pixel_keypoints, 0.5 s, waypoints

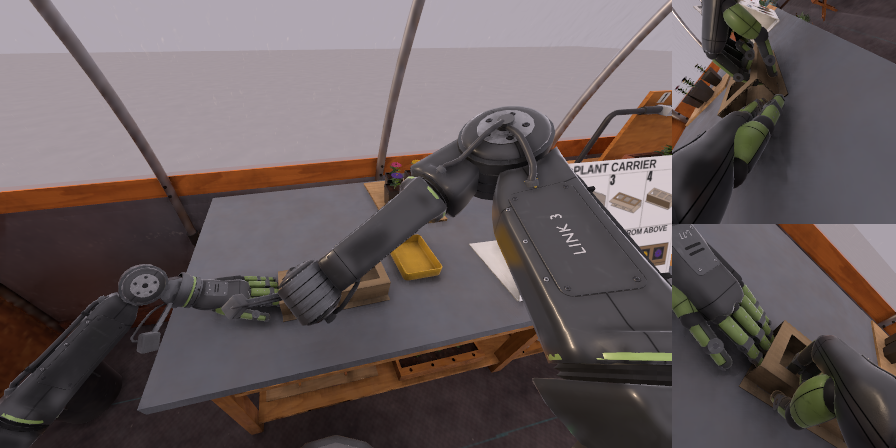R -73 174 504, 0 77 64, -24 -62 75, 0, tips 16 38 122, 17 57 123, 7 45 62, -10 42 56, -22 41 51. L -203 217 547, 17 69 70, -95 31 -8, 30, tips 55 -104 74, 27 -143 97, 4 -154 101, -18 -144 98, -40 -122 86. Base. Camera 1284, 0 -77 -64

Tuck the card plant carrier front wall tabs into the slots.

R459565503467633483464606519t499481502i498518502m500499511r500498508l501498506 L391605520404648511419641513t500500500i500507508m501525521r501501501l500499498 B500500500
